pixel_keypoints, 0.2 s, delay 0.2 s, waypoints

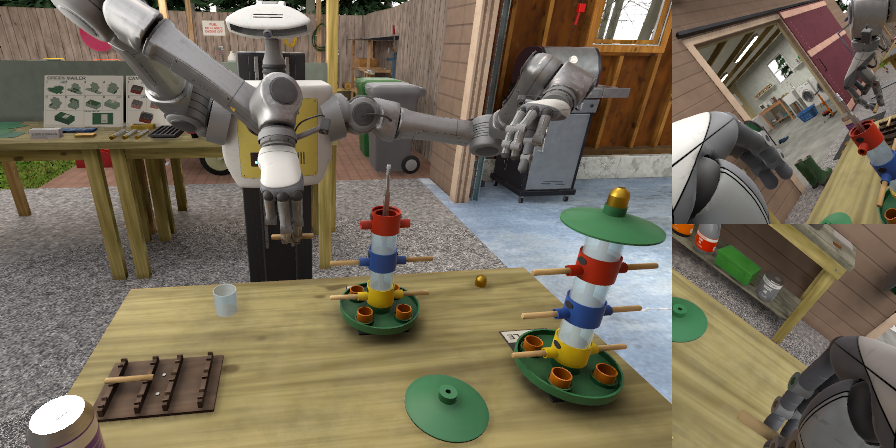R -78 16 700, -2 89 45, 12 45 -89, 4, tips 17 40 134, 25 60 136, 7 60 135, -11 47 60. L 352 -128 787, -35 94 2, 58 20 79, 66, tips 12 -10 134, 25 -92 136, 7 -92 135, -11 -44 72. Base. Camera 513, 1 -91 -41

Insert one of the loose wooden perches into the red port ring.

R475399536475494525476500531t502519493i499490496m499491496r500500500 L700315499683411503673389497t500500500i500500500m500500500r500500498 B500500500
